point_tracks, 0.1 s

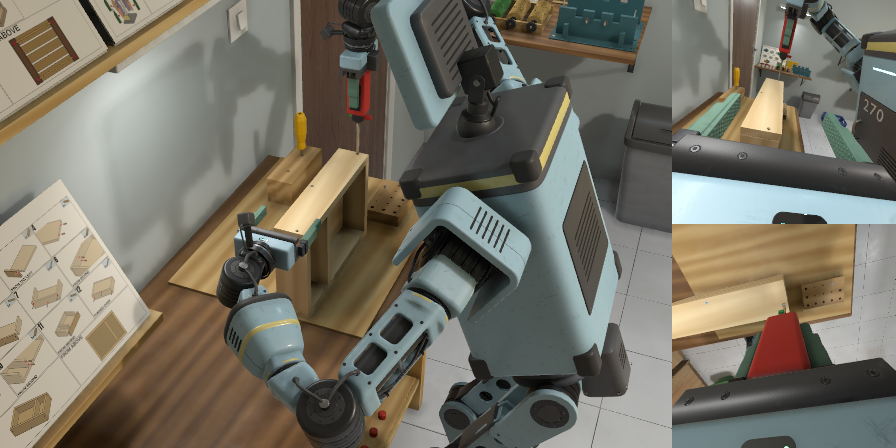R 49 -281 1941, -1 81 59, 37 -55 75, 42. L -91 -9 1689, 38 -54 75, 92 22 -31, 105. Base. Camera 1281, 0 -81 -58
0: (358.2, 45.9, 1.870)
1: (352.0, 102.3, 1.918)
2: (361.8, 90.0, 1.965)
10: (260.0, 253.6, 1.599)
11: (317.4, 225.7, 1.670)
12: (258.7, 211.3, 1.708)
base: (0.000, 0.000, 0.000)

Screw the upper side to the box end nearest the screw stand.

0: (357.2, 52.3, 1.882)
1: (351.9, 107.3, 1.933)
2: (360.4, 97.2, 1.972)
10: (259.2, 253.5, 1.600)
11: (316.7, 225.7, 1.671)
12: (258.0, 211.3, 1.710)
